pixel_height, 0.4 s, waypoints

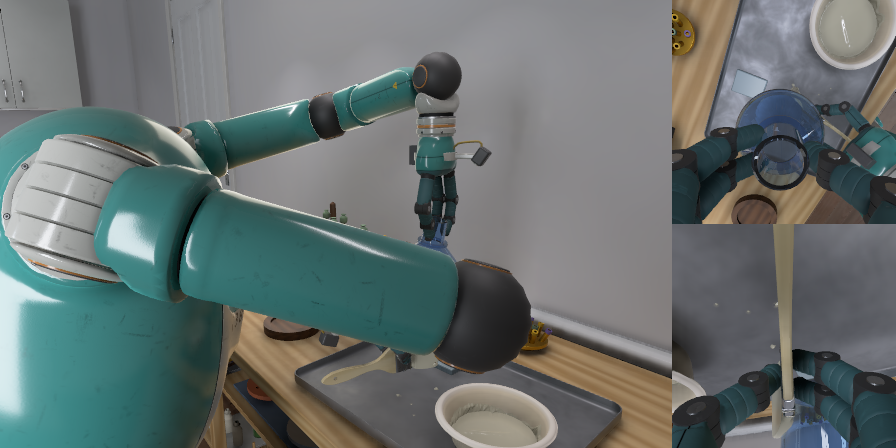R 95 368 704, 52 81 27, -39 -5 92, 1, tips 0 -8 145, 12 11 146, -12 11 146. L 154 167 742, 0 100 1, -54 0 -84, 26, tips 0 21 145, 12 -22 147, -12 -23 146. Base. Camera 447, -1 21 98, 100 3 0

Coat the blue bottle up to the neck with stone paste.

R397351080500510500499t500528483i500475486m500477488 L433226281499400500485t500470485i500525490m500526490 B500500500
